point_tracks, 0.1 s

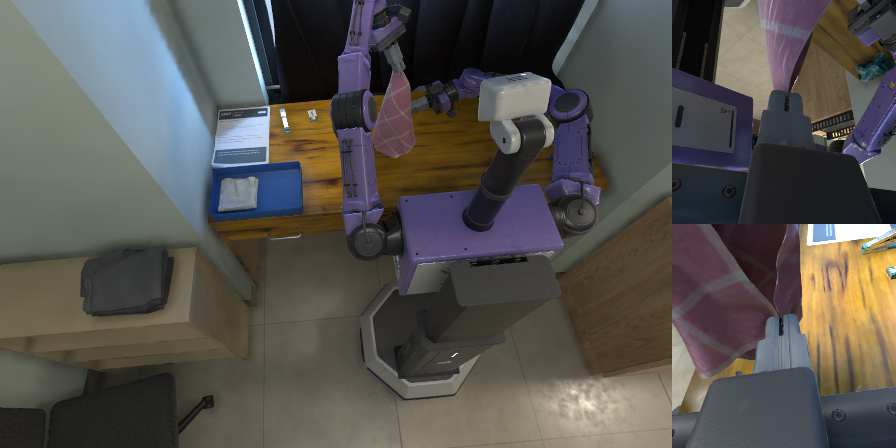R 246 -380 1286, -91 36 19, -23 -85 48, 2. L 173 -436 1069, 47 66 59, 74 -66 15, 2. Base. Camera 1179, -4 -47 -88
0: (443.5, 93.6, 1.263)
1: (409.7, 111.2, 1.281)
2: (407.6, 106.6, 1.292)
10: (380.1, 23.7, 0.999)
11: (400.1, 63.3, 1.071)
12: (394.5, 67.9, 1.068)
base: (0.000, 0.000, 0.000)

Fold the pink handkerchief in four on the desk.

0: (447.4, 89.8, 1.246)
1: (413.9, 110.1, 1.277)
2: (412.0, 105.9, 1.287)
10: (378.3, 26.1, 1.005)
11: (396.5, 66.4, 1.078)
12: (390.4, 70.3, 1.077)
